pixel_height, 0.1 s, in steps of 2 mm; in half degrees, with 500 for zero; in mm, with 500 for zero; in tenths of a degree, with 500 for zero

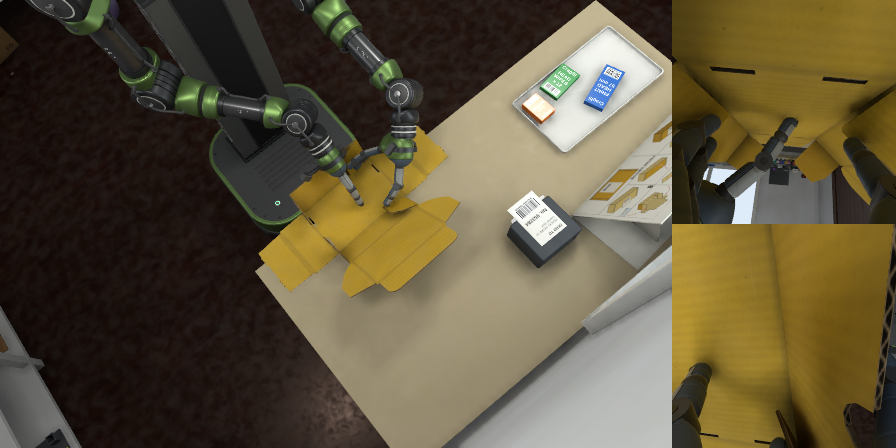R -200 1514 608, 13 98 -15, -61 20 77, 126, tips 0 -75 145, 12 73 147, -12 75 146. L -119 1470 588, -61 63 -48, 63 1 -78, 114, tips 0 64 147, 12 -64 147, -12 -70 148. Base. Camera 2334, -13 94 31, 99 14 0

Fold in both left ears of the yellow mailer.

R340183407503500503491t500515505i500500500m500499501 L379176433500500500504t500502499i500499500m500498499 B500500500
